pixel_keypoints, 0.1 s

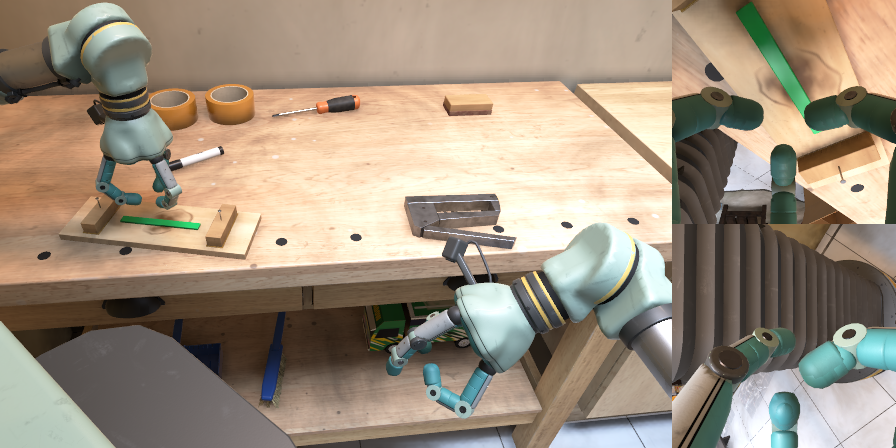R 71 159 550, -83 48 29, 55 60 58, 10, tips 0 0 147, 17 9 109, -17 10 108. L -279 -37 750, -2 77 64, 13 -64 76, 30, tips 0 23 132, 20 -11 133, -20 -12 133. Camera 527, 2 -76 -64

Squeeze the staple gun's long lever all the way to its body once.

R659642500556702502567717498t500500500i500500500m500500500 L296340482322433484308461483t500500501i500500500m499501500
